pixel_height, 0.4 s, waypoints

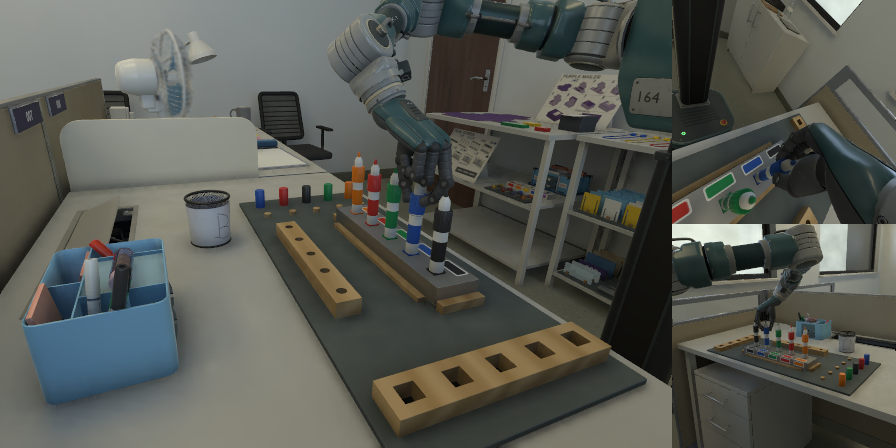R 125 170 562, 0 100 1, 80 1 -60, 16, tips 14 33 126, 22 64 124, 3 64 123, -10 40 66, -21 39 59. Base. Camera 304, 1 36 93, 100 -3 0

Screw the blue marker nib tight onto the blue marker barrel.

R417194133499563500485t501515496i499494498m501492497r500500499l500500500 B500500500
